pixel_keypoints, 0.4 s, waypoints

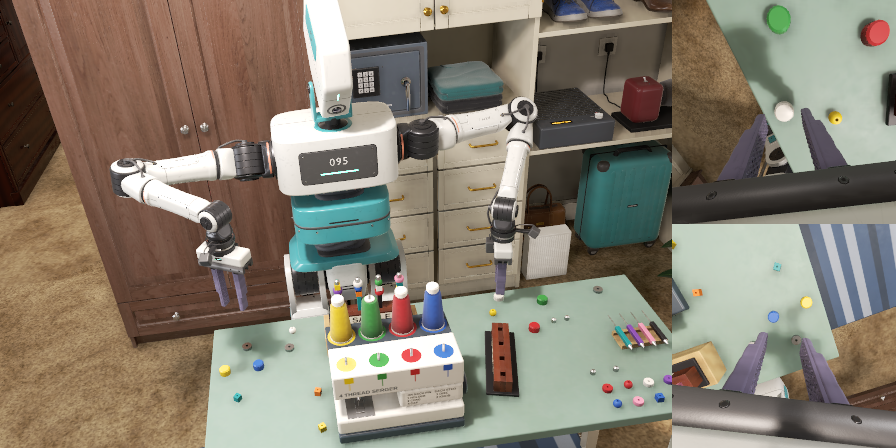R -259 199 1666, 9 84 53, -91 -15 39, 44. L 479 177 1915, 9 84 54, -16 55 -82, 46. Base. Camera 1270, -9 -84 -54

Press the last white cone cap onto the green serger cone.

R390558500 L664546505662606505661585505 B500500500
